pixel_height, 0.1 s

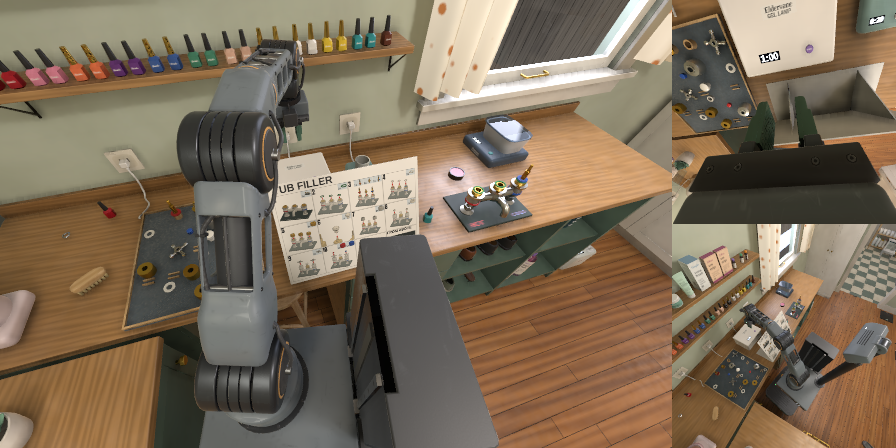R -120 416 631, -3 99 10, 96 0 27, 28. Base. Head -95 52. Camera 739, 0 79 62, 100 0 0

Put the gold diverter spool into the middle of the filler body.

R276140304501500500500 B500500500 E501500
